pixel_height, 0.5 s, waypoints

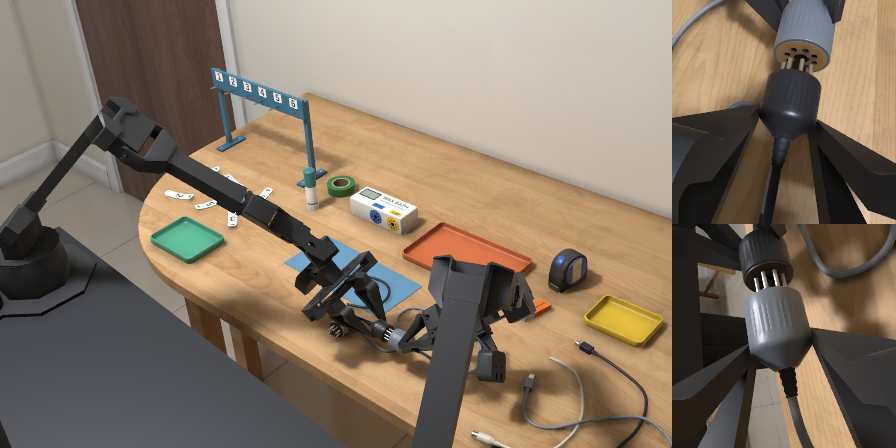R 40 991 1095, -80 59 11, 54 65 53, 34. L -18 992 1153, 57 76 -32, -68 22 -70, 31. Camera 1051, -5 56 83, 100 8 0

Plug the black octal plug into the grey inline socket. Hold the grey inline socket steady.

R410345061500500500490 L375326060500500500490
